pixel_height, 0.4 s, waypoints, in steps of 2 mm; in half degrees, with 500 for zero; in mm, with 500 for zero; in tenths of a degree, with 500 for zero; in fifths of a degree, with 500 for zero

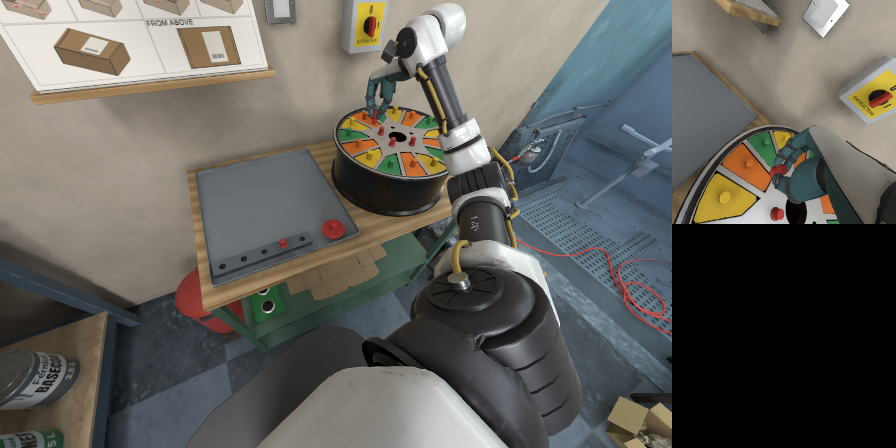R 130 303 625, -1 100 -1, -56 0 83, 8, tips 16 35 124, 24 58 125, 7 58 125, -10 42 56, -22 42 51. Base. Head -40 49. Camera 1371, 4 80 60, 100 -5 0

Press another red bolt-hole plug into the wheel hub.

R413112516501517499492t501513496i499494498m500494498r500500500l501500500 B500500500 E500500
